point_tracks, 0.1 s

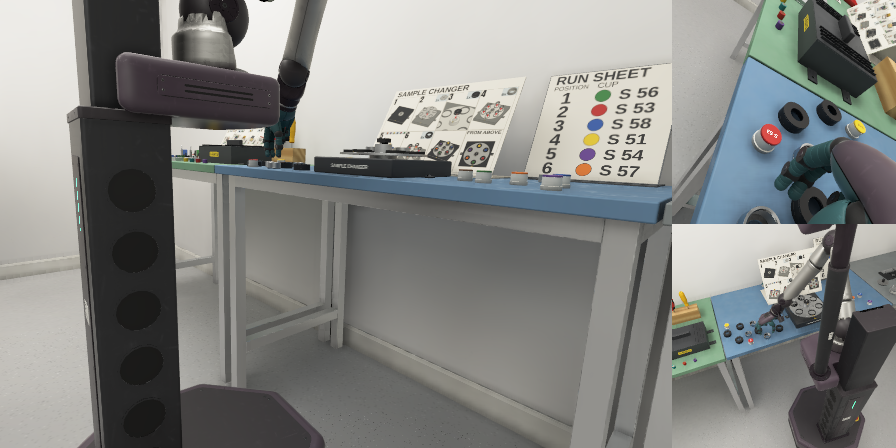R -180 -208 1115, -4 98 17, -46 -17 87, 57, tips 15 10 124, 23 83 126, 7 83 126, -10 40 66, -22 39 59. Base. Camera 861, 3 -98 -17
0: (273.4, 108.8, 1.095)
1: (277.5, 151.7, 1.082)
2: (269.0, 151.5, 1.149)
3: (0.015, 0.010, 0.124)
4: (0.023, 0.083, 0.126)
5: (0.007, 0.083, 0.126)
6: (-0.010, 0.040, 0.066)
7: (-0.022, 0.039, 0.059)
base: (0.000, 0.000, 0.000)

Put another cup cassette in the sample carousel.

0: (273.6, 112.7, 1.097)
1: (277.7, 155.5, 1.084)
2: (269.0, 155.1, 1.151)
7: (-0.021, 0.039, 0.059)
